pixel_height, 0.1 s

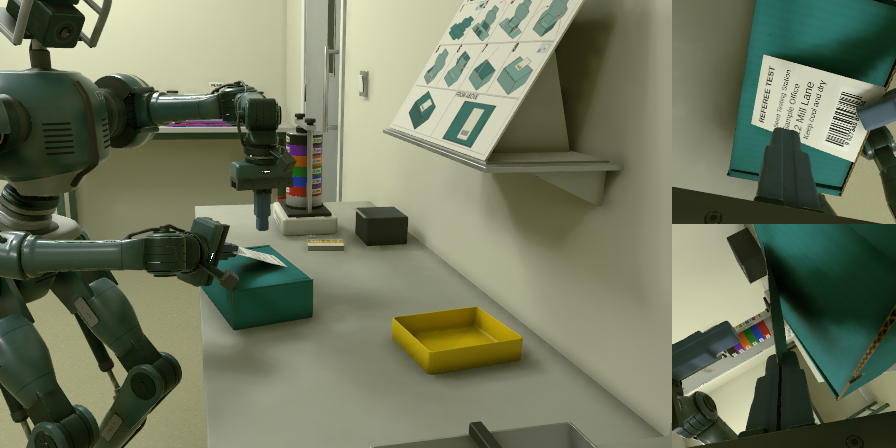R -189 349 1114, 33 25 91, -29 94 -15, 0. L -136 313 1173, 0 100 0, -90 0 -43, 0. Base. Camera 464, 1 26 97, 100 -2 0

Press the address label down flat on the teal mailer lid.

R225261094500500500499 L258235131500500500500 B500500500
